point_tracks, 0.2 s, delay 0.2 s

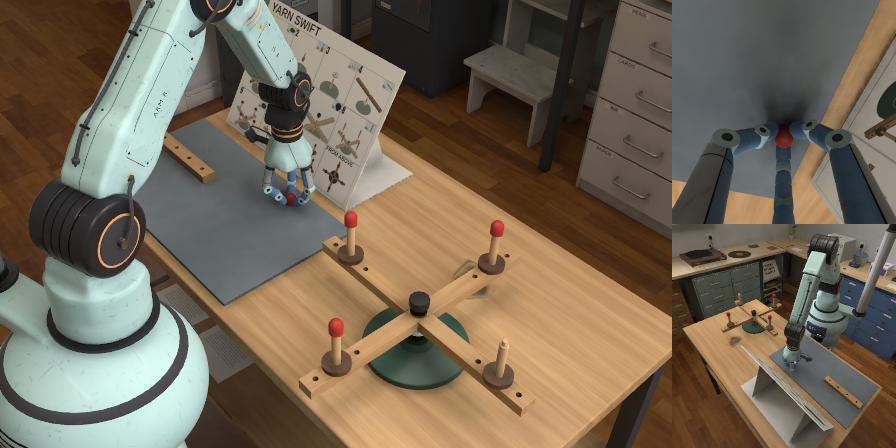R -92 -55 1613, 0 76 65, 89 -29 34, 16, tips 0 -16 146, 14 8 146, -15 8 146. Base. Camera 1039, -1 -76 -65
0: (287.0, 146.4, 1.535)
1: (281.1, 198.2, 1.607)
2: (297.5, 193.2, 1.619)
3: (0.000, -0.016, 0.146)
4: (0.014, 0.008, 0.146)
5: (-0.015, 0.008, 0.146)
base: (0.000, 0.000, 0.000)

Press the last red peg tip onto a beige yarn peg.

0: (289.7, 120.8, 1.482)
1: (287.2, 174.6, 1.555)
2: (297.0, 171.5, 1.563)
3: (0.000, -0.001, 0.138)
4: (-0.005, -0.003, 0.134)
5: (0.004, -0.003, 0.135)
